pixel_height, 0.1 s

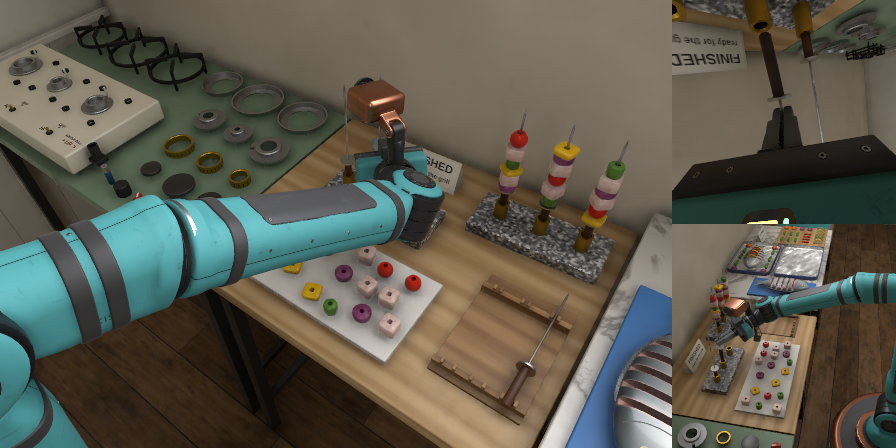R 46 576 731, -12 26 96, -99 0 -12, 3. Camera 737, -4 73 69, 100 6 0

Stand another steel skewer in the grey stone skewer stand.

R379150148501500500501
